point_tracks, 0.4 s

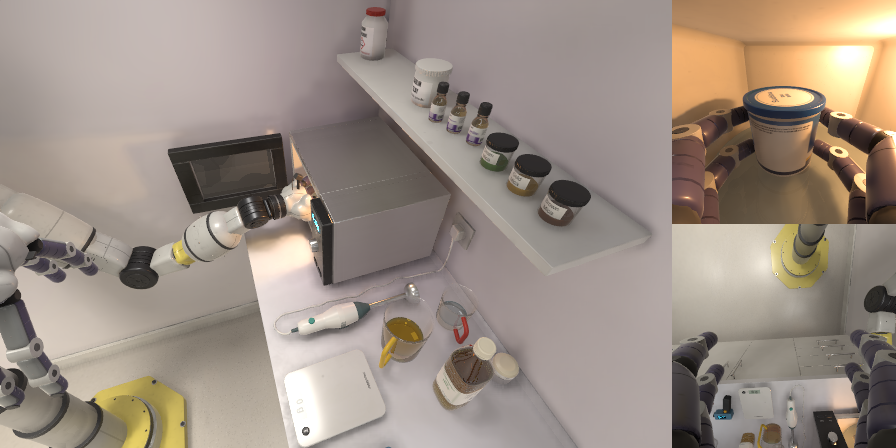R -495 173 570, -1 70 71, -29 -69 67, 202, tips 29 -117 235, 29 116 235, -29 116 235, -29 -116 235. L 25 -125 1194, 87 -26 41, 47 63 -61, 98, tips 29 62 234, 29 -62 235, -29 -58 234, -29 59 234. Camera 842, 1 -70 -71
0: (4.9, 282.6, 0.484)
1: (32.5, 385.7, 0.496)
2: (70.2, 271.7, 0.644)
3: (0.029, -0.117, 0.235)
4: (0.029, 0.116, 0.235)
5: (-0.029, 0.116, 0.235)
6: (-0.029, -0.116, 0.235)
10: (312.3, 196.6, 1.145)
11: (349.7, 198.6, 1.158)
12: (334.1, 180.4, 1.230)
13: (0.029, 0.062, 0.234)
14: (0.029, -0.062, 0.235)
15: (-0.029, -0.058, 0.234)
16: (-0.029, 0.059, 0.234)

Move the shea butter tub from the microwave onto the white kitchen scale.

0: (4.5, 282.7, 0.484)
1: (32.1, 385.9, 0.495)
2: (70.0, 271.8, 0.644)
10: (302.0, 198.6, 1.133)
11: (338.9, 199.3, 1.151)
12: (325.7, 183.1, 1.214)
13: (0.029, 0.030, 0.228)
14: (0.029, -0.016, 0.224)
15: (-0.029, -0.012, 0.222)
16: (-0.029, 0.013, 0.223)
